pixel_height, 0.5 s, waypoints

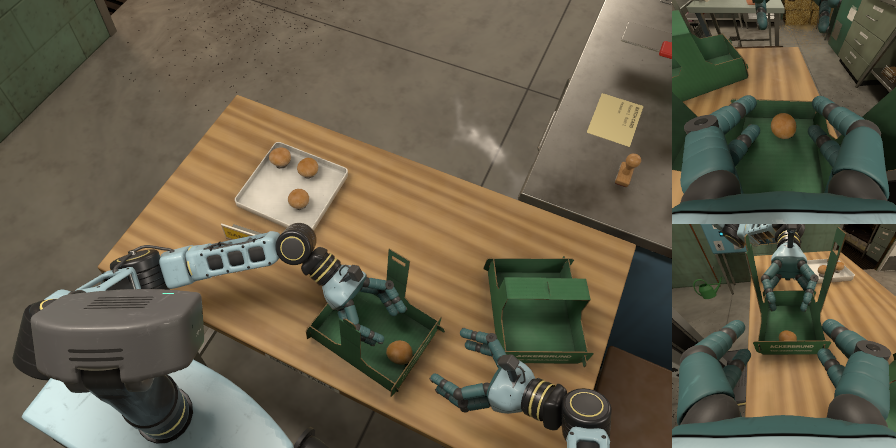R 170 989 342, -74 40 54, 59 0 81, 79, tips 18 -48 131, 19 48 131, -19 48 131, -19 -48 132. L 57 1046 438, 73 43 -54, -58 -3 -81, 57, tips 19 37 131, 19 -36 131, -19 -36 131, -19 36 131. Base. Camera 1159, -3 85 53, 100 3 0

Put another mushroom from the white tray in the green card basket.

R455361170500500500501t500501500i500500499m500501499r500500500 L335262138502482505506t500503500i500497500m500497500r500503500 B500500500
